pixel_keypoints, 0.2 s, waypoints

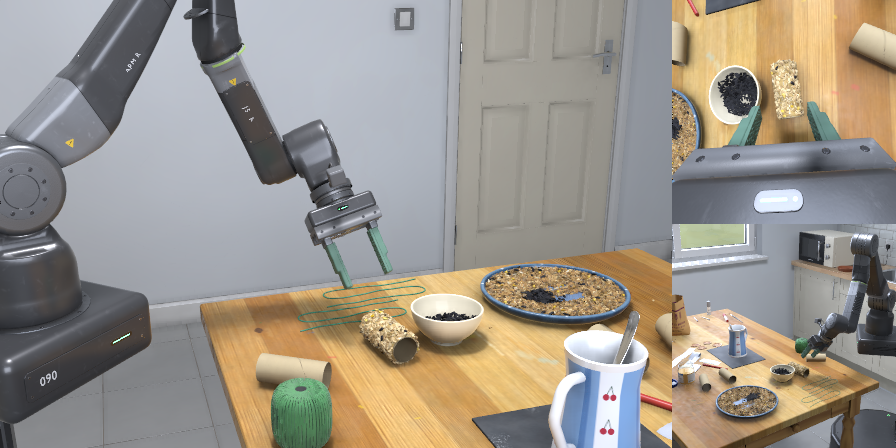R 48 78 1186, 38 91 -18, -91 33 -26, 59. Camera 534, -2 -96 -29

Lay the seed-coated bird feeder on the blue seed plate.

R497485516548572514505597510
